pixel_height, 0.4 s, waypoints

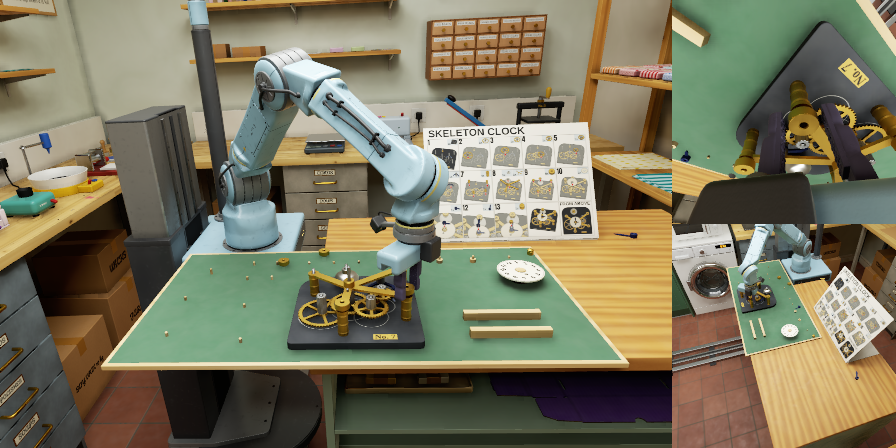R 116 392 671, 0 100 1, -67 0 -74, 32. Base. Camera 482, -2 38 93, 100 5 0

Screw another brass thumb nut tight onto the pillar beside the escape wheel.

R404281091500396499500 B500500500
